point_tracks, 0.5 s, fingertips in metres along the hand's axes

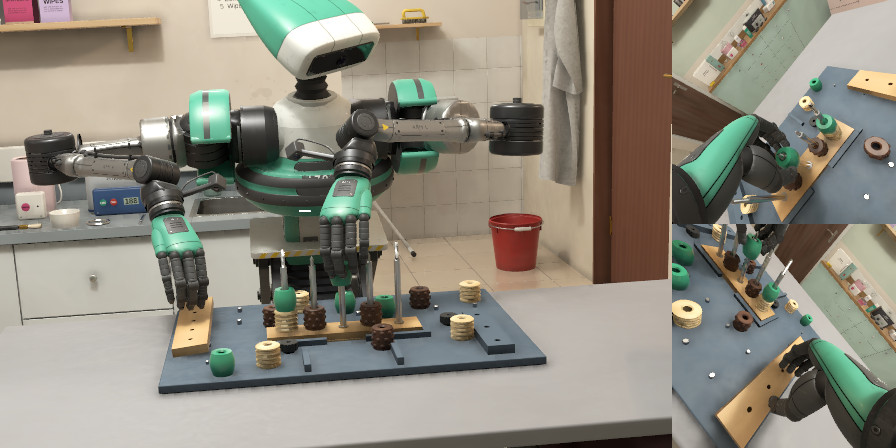R -238 119 1585, 4 98 21, 42 17 -89, 45, tips 15 17 124, 21 77 125, 4 77 126, -12 78 122, -28 80 110. L 5 65 1487, 6 98 21, 25 -22 94, 29, tips 15 -25 124, 21 -69 125, 4 -69 125, -13 -64 121, -27 -66 109. Base. Camera 490, -5 -98 -20
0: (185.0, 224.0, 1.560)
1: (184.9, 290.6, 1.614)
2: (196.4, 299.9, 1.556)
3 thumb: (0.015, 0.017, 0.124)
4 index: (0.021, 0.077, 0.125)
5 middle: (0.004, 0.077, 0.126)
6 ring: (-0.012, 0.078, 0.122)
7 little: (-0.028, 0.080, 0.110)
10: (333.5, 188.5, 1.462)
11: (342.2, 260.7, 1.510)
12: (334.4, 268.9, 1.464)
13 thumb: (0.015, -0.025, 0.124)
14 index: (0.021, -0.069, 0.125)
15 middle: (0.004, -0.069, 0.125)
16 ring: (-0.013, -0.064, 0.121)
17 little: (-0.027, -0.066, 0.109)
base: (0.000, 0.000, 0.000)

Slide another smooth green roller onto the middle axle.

0: (184.9, 224.3, 1.560)
1: (184.8, 290.7, 1.614)
2: (196.4, 300.2, 1.555)
5 middle: (0.004, 0.078, 0.125)
7 little: (-0.028, 0.081, 0.109)
10: (335.8, 230.3, 1.475)
11: (343.1, 301.9, 1.516)
12: (337.8, 308.4, 1.484)
13 thumb: (0.016, -0.034, 0.122)
14 index: (0.021, -0.066, 0.125)
15 middle: (0.005, -0.064, 0.124)
16 ring: (-0.013, -0.065, 0.121)
